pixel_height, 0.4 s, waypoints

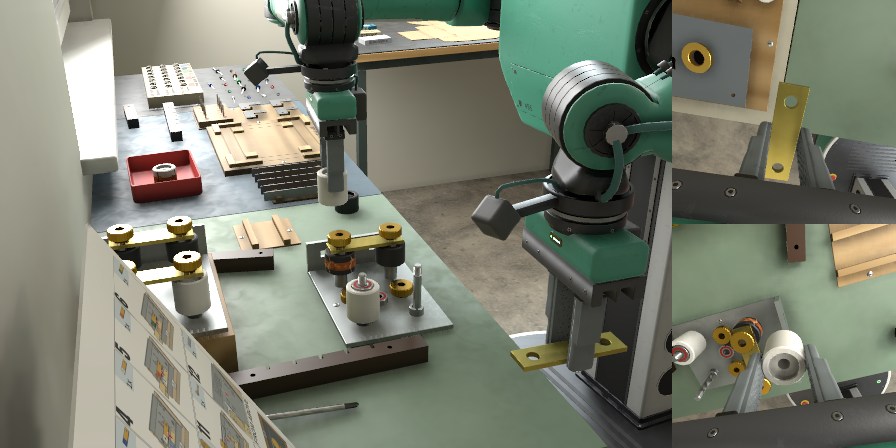R -16 362 936, 0 100 0, -18 0 98, 39. L 193 379 555, 0 100 0, -27 0 96, 25. Base. Camera 504, -1 42 91, 100 3 0

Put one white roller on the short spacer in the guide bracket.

R419224127499500500490 L569345124500500500492 B500500500
